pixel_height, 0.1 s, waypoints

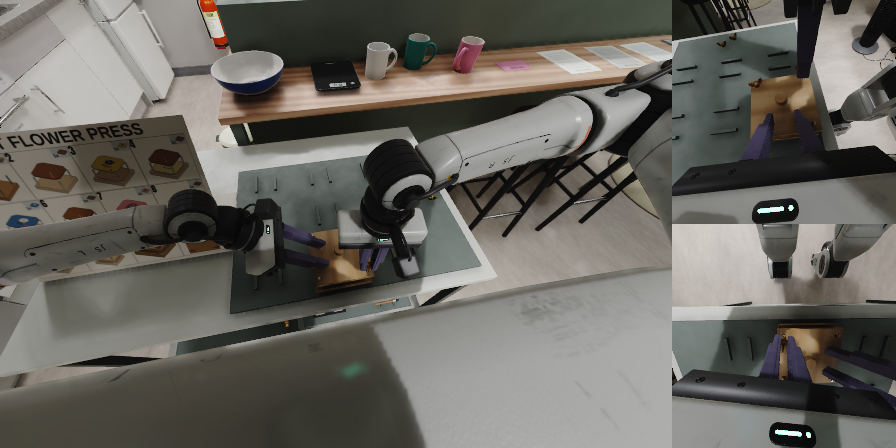R 68 441 184, 0 100 1, -100 0 -3, 12. L -35 457 215, 66 74 13, 19 0 -98, 38. Base. Head -10 57. Camera 532, 0 84 54, 100 0 0

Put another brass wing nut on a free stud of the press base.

R368265089499500501497 L319255063499500503501 B499500500 E500500
